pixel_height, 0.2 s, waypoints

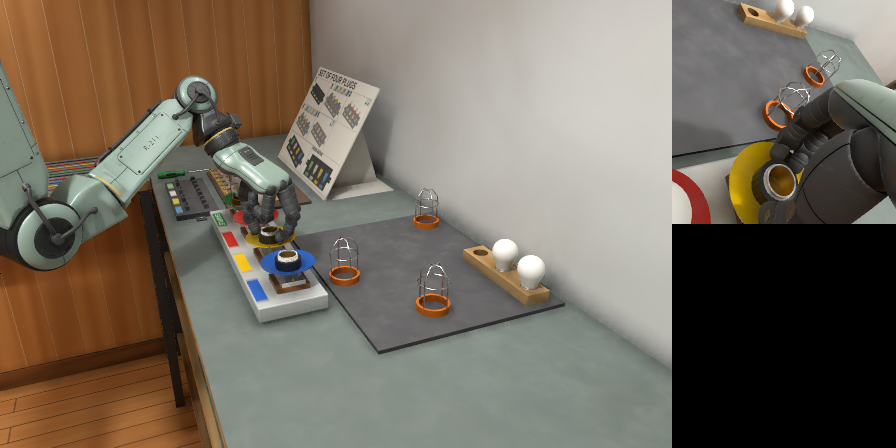R -134 422 972, 0 100 1, 90 0 -43, 39, tips 18 27 149, 31 86 150, 8 85 150, -14 51 68. Base. Camera 512, -1 39 92, 100 3 0

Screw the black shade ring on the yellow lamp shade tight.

R268227090499499500503t500498500i500503500m500502500r500500500 B500500500
